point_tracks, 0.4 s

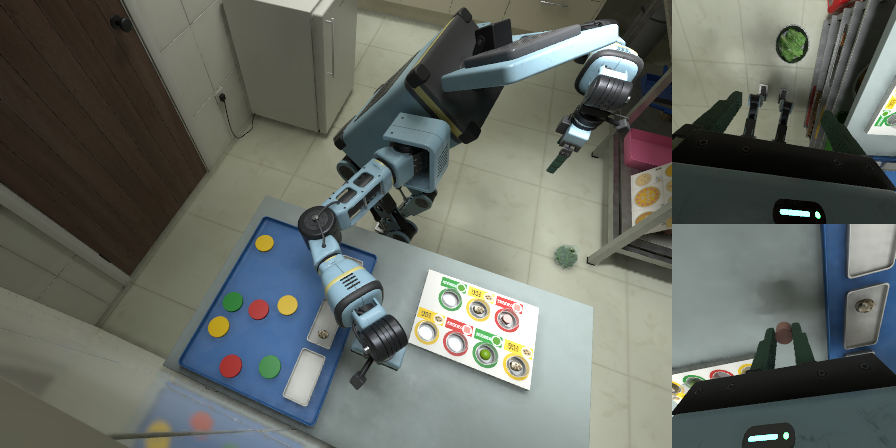R 93 328 861, 0 51 86, -92 -33 19, 23. L 624 -196 984, 1 50 86, -52 74 -43, 110. Base. Camera 1009, 0 -50 -86
0: (378.0, 346.2, 0.757)
1: (380.8, 359.6, 0.857)
2: (364.5, 352.6, 0.865)
10: (582.6, 121.4, 0.880)
11: (550.7, 169.0, 0.956)
12: (562.3, 138.8, 1.012)
base: (0.000, 0.000, 0.000)

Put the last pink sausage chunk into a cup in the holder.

0: (422.7, 337.4, 0.768)
1: (420.3, 351.3, 0.867)
2: (404.4, 344.7, 0.875)
10: (582.6, 121.4, 0.880)
11: (550.7, 169.0, 0.956)
12: (562.2, 138.9, 1.012)
